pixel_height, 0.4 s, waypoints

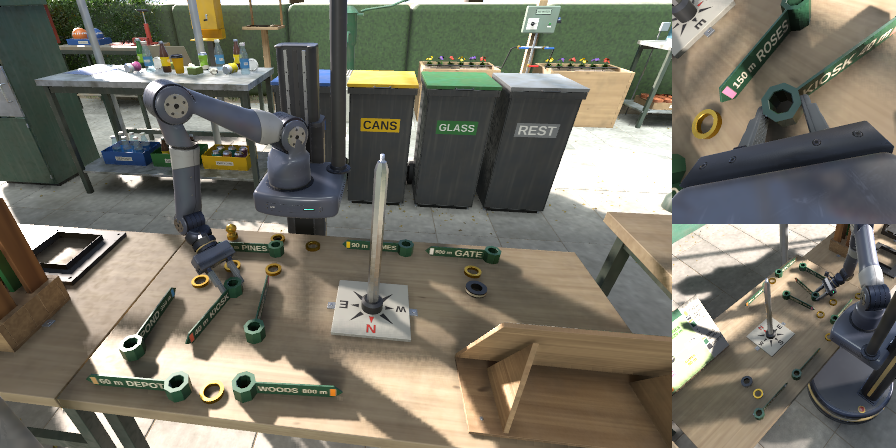R -302 706 787, 57 64 -51, -67 0 -75, 48. Base. Camera 729, 0 54 84, 100 0 0

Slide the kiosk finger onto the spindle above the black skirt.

R230280038500500500488 B500500500
